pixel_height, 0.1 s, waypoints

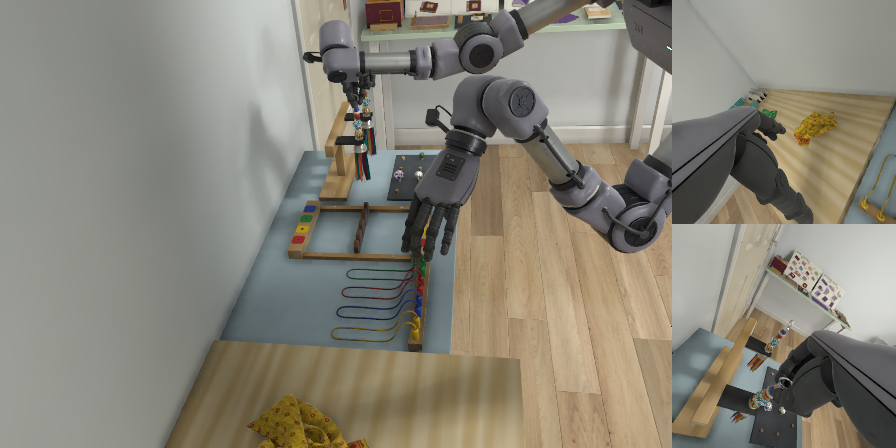R -26 659 1464, 0 100 0, 41 0 91, 5, tips 15 36 123, 21 57 124, 5 55 125, -12 43 55, -28 40 51. L 87 605 809, -9 100 -1, 61 6 79, 96, tips 15 12 123, 26 -105 124, 5 -106 125, -16 -106 122, -40 -102 103. Base. Camera 934, -7 58 81, 99 11 0

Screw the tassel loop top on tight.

R354100275500497500502t500499500i500501500m500501500r500500500l500500500 L430229330 B500500500
